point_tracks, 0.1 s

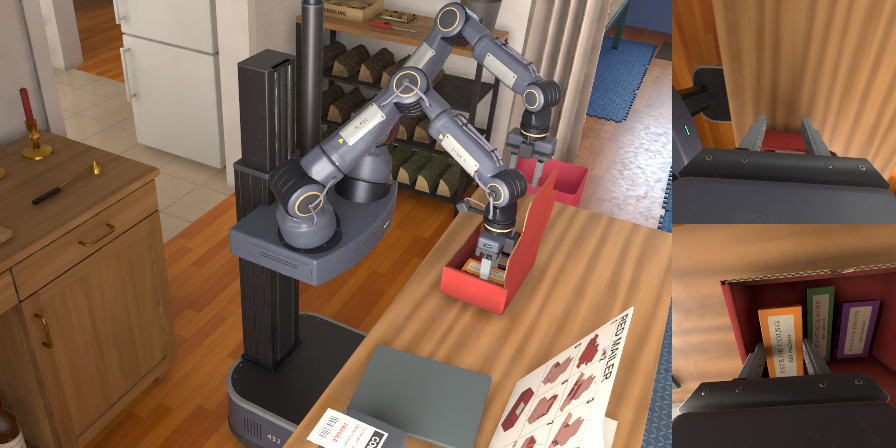R 348 110 1540, -4 84 55, 52 -45 72, 51. L 474 -115 1709, -4 83 55, 85 32 -42, 50. Base. Camera 990, 3 -83 -55
0: (496.7, 227.6, 1.474)
1: (482.2, 279.4, 1.514)
2: (493.3, 263.7, 1.566)
10: (531.9, 134.5, 1.643)
11: (535.8, 181.5, 1.695)
12: (509.2, 173.5, 1.724)
base: (0.000, 0.000, 0.000)

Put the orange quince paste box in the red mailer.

0: (494.2, 238.1, 1.491)
1: (480.4, 288.9, 1.532)
2: (491.0, 273.6, 1.581)
10: (531.8, 134.5, 1.643)
11: (535.7, 181.5, 1.695)
12: (509.2, 173.5, 1.724)
